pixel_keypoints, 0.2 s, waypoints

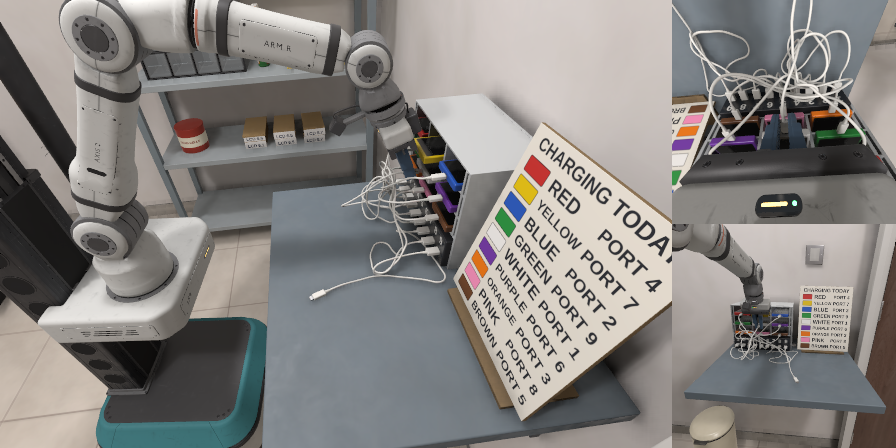R 140 -104 673, 41 66 63, -11 -65 75, 11. Camera 508, -5 -75 -66

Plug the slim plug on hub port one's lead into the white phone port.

R554339501575421507573414495
